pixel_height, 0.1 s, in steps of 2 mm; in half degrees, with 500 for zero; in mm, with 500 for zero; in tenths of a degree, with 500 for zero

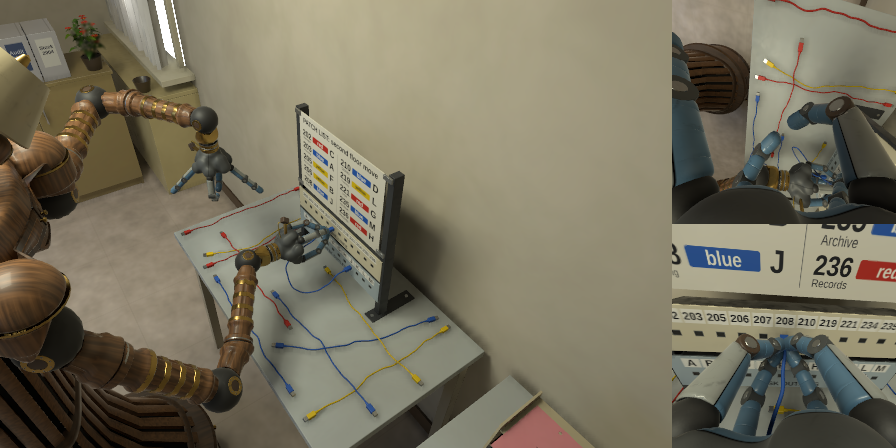R -26 1063 1187, 84 3 55, 40 66 -64, 2, tips 0 -9 177, 11 0 178, 0 13 178, -12 -1 178. L -391 972 1275, 0 100 -1, -3 0 100, 20, tips 0 20 163, 146 0 158, 0 -20 162, -146 0 158. Base. Camera 2049, 1 65 76, 100 -2 0

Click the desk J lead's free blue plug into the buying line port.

R322232493500500500498t500508496i485500492m499485492r514501492 L217193539500500500501t500500500i499500500m500500500r500500500 B500500500
